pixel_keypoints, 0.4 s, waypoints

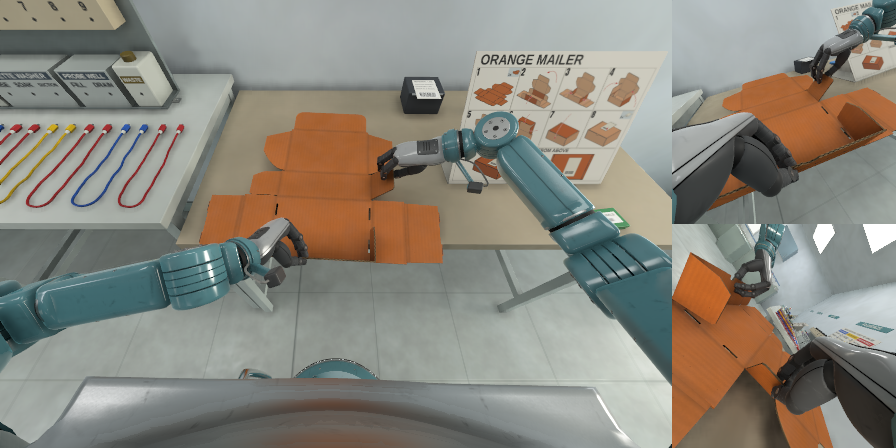R 125 -119 583, -38 25 89, -92 -18 -35, 0, tips 16 41 122, 22 54 124, 4 54 123. L -68 60 497, 48 46 75, -1 85 -52, 0, tips 14 -32 123, 20 -41 120, 5 -48 125. Base. Head 1 57. Camera 500, 0 -55 -84

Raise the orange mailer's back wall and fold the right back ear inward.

R563375462548421478540420486t503529484i497476487m501489494 L426504515466549512467537512t507465483i499516489m500510494
